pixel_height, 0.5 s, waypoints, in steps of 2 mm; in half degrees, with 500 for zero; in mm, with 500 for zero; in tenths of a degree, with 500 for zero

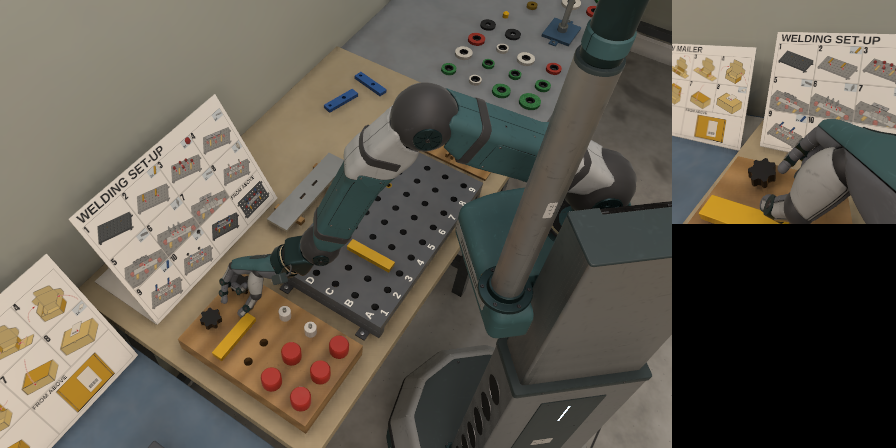R -203 1128 641, -39 78 -49, -78 0 62, 18, tips 15 24 124, 15 70 125, 7 43 74. Base. Camera 2050, 0 80 60, 100 0 0

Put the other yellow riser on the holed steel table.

R232318459501494499500t500500500i500500500m500500500 B500500501
